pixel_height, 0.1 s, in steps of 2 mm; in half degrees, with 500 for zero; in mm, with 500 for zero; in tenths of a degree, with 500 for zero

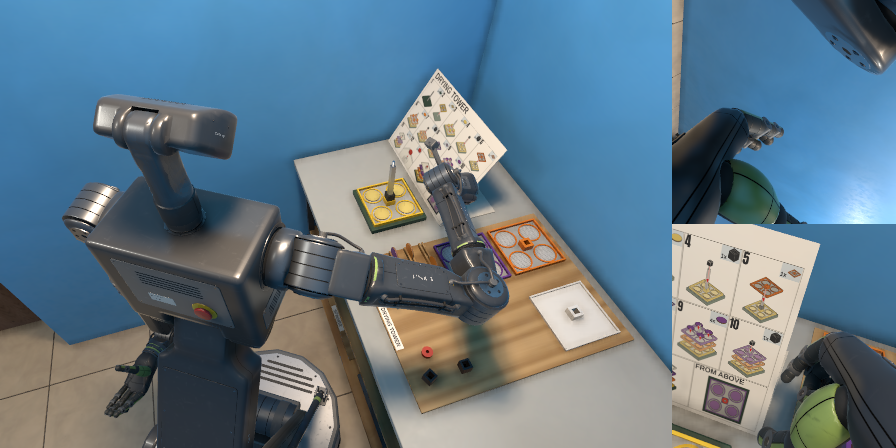R 304 887 847, -12 90 42, 96 0 28, 32, tips 15 15 124, 15 79 126, 6 44 74, -10 41 65, -22 39 59. L -579 1153 402, -33 -75 -57, 8 -62 78, 96, tips 15 12 123, 21 -106 124, 4 -106 125, -13 -107 122, -28 -104 102. Base. Camera 1854, -1 77 64, 100 1 0

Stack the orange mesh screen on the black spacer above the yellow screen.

R469196482499500500499t500500500i501501500m500500499r500500500l500500500 L117390350500500500500 B500500500
